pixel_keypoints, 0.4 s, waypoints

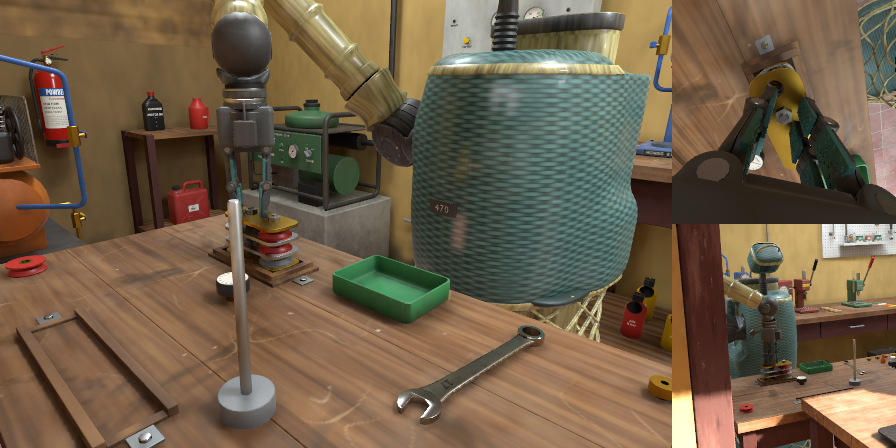R -134 -33 700, 0 95 30, 99 -4 13, 26. Camera 1075, 0 -95 -30

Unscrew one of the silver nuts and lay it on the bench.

R410350499406463524423471473
